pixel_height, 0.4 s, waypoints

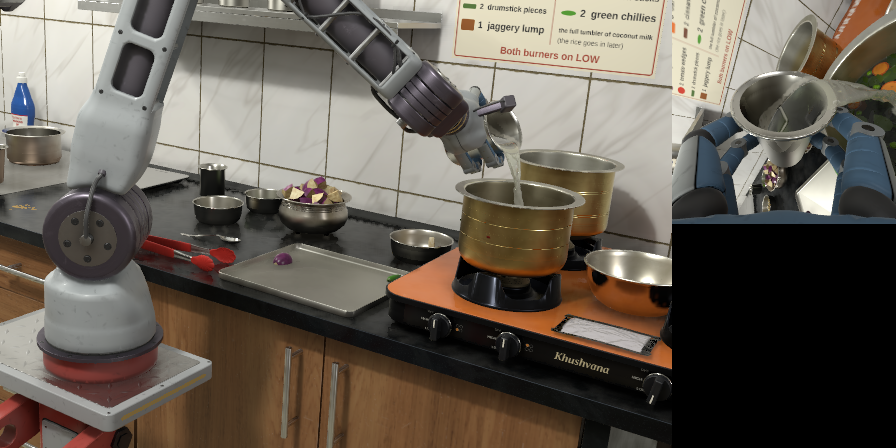R 246 207 1321, 47 31 82, 25 85 -46, 61, tips 18 -38 146, 18 39 146, -18 36 146, -18 -36 146. Camera 509, 2 27 96, 100 -6 0

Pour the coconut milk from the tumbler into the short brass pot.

R483136302516500517485t500521495i500471493m500470492r500530492
